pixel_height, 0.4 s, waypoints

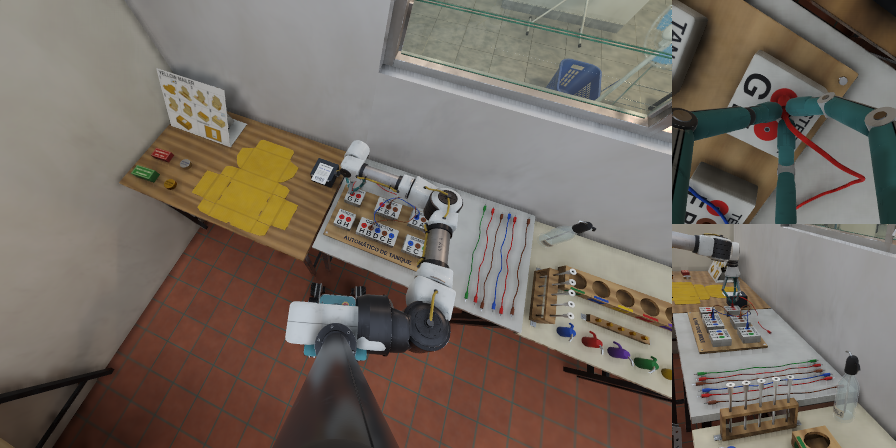R 82 1026 576, 1 100 0, 38 -1 92, 5, tips 0 -8 199, 10 3 199, -5 6 199. Base. Camera 1109, 0 93 36, 100 0 0

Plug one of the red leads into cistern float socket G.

R352189081500500500511t500495498i504502500m492500500
